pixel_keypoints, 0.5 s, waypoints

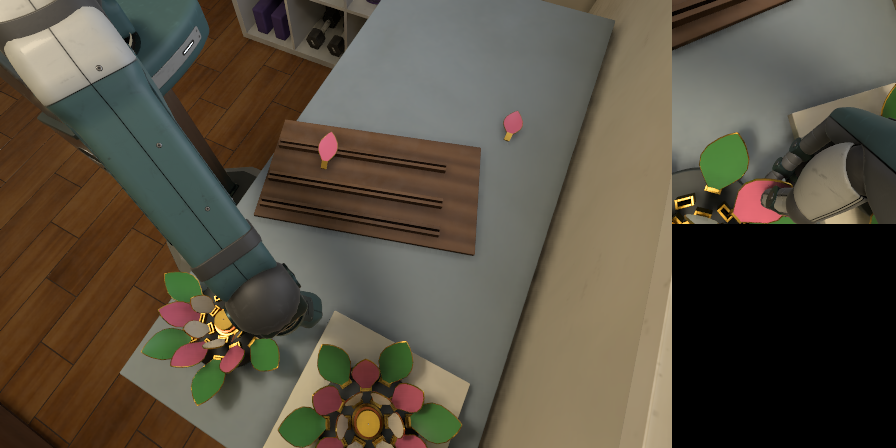R -100 153 571, -57 34 75, 82 18 54, 0, tips 16 38 124, 21 53 125, 4 51 125. Base. Camera 710, -4 -39 -92

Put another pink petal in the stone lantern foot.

R471618540430634532444635536t500507498i499497499m500498499 B500500500
